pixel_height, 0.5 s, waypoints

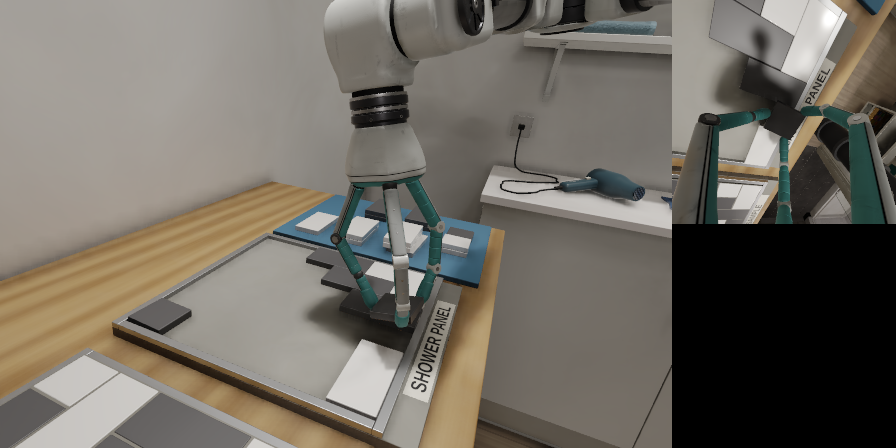R 92 245 402, 20 97 -11, 84 -23 -49, 52, tips 0 -30 199, 31 18 199, -27 16 199. Base. Camera 303, 3 36 93, 100 -8 0

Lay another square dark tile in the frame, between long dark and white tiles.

R391310053500487499485t500503500i492497498m509498498 B500500500
